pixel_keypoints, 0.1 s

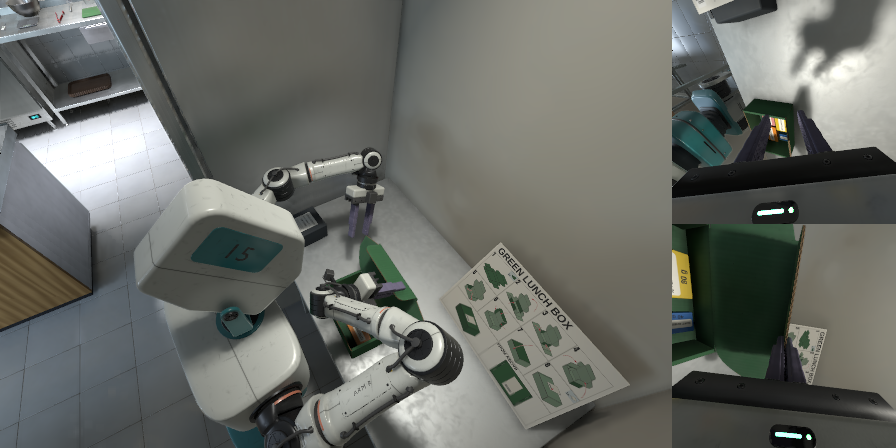R 180 181 913, 82 -2 58, 39 -71 -58, 2. L 79 28 1115, -12 91 39, 83 -12 54, 50. Base. Camera 1066, -4 -62 -78

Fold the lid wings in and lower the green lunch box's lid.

R530602500561595497562591503 L529467491530514489516517495 B500500500
